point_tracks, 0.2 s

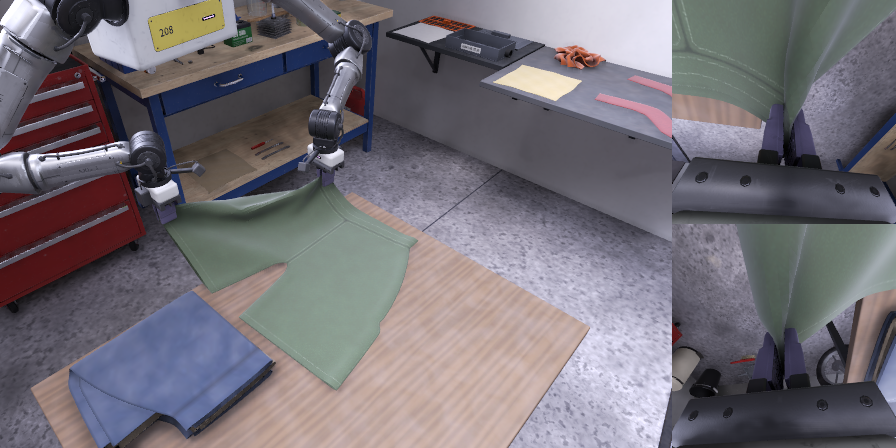R -407 -22 1107, -1 77 64, 71 45 -53, 6. L -29 -128 1322, 0 76 64, -71 -45 54, 7. Base. Camera 822, 0 -77 -64
0: (153.0, 172.1, 1.029)
1: (162.5, 211.5, 1.114)
2: (168.2, 216.4, 1.099)
10: (324.5, 141.4, 1.245)
11: (321.8, 176.4, 1.329)
12: (328.3, 180.1, 1.315)
base: (0.000, 0.000, 0.000)

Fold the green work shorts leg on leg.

0: (150.1, 170.5, 1.038)
1: (159.6, 209.7, 1.122)
2: (165.4, 214.8, 1.107)
10: (321.6, 140.1, 1.250)
11: (319.3, 175.1, 1.334)
12: (325.4, 178.6, 1.321)
